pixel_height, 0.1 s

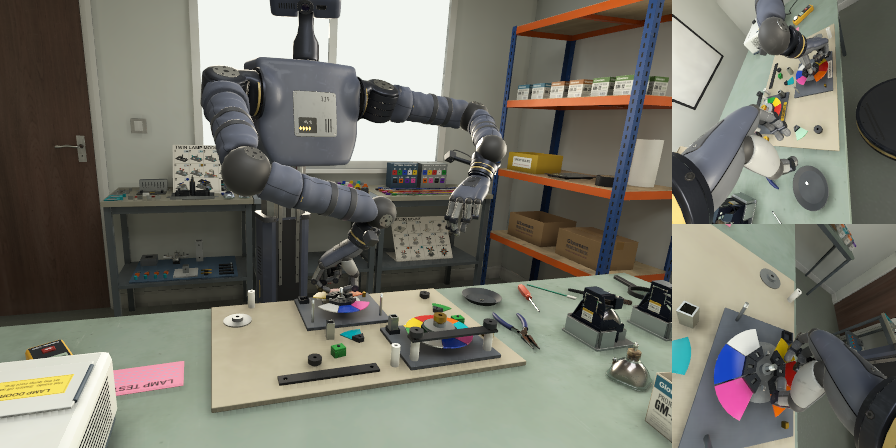R 15 402 924, 7 100 5, -99 7 10, 16, tips 17 24 106, 18 67 108, 7 44 69, -10 41 61, -21 40 55. L 317 257 1016, 0 100 0, 67 0 74, 34, tips 15 -22 125, 23 -71 125, 7 -72 125, -9 -40 66, -21 -39 59. Base. Camera 444, 1 24 97, 100 -3 0

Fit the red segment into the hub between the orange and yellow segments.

R336286058500503500503t500498500i499501500m500500501r500500501l500500500 L458228187500500500501t500500500i501499501m500500500r500500500l499500500 B500500500
